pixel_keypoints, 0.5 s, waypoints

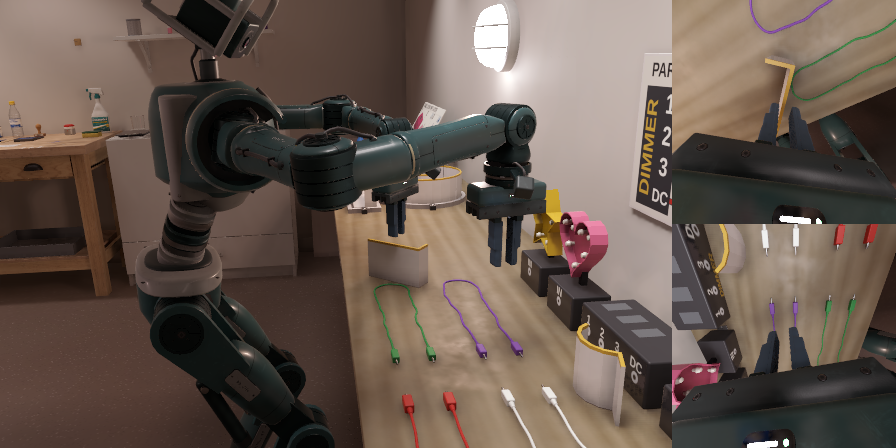R 266 53 906, 4 96 28, -97 10 -20, 16. L 131 12 1237, 5 96 29, -64 25 -73, 16. Base. Camera 494, -5 -96 -28

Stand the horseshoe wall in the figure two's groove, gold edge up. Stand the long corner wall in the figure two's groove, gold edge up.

R757495376763617373737617387 L558426500 B500500500
